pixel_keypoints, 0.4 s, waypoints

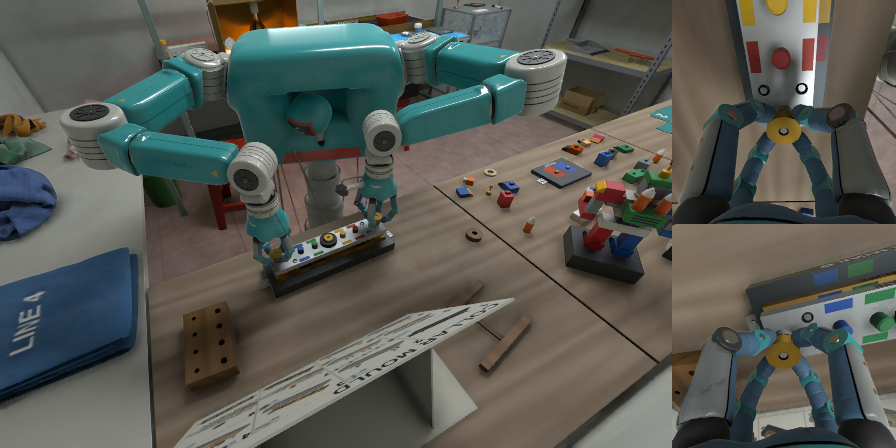R -128 65 661, 5 74 67, 84 33 -43, 23, tips 0 -18 122, 18 0 122, 0 18 122, -18 0 122. L 95 -17 737, 3 74 67, -93 -22 29, 23, tips 0 18 122, 18 0 122, 0 -18 122, -18 0 122. Base. Camera 576, -3 -73 -68

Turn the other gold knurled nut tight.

R428480500439536501439550498t500513494i481500489m500482490r518500490 L541424499536482504541493494t500486492i482500490m500521488r520500489 B500500500
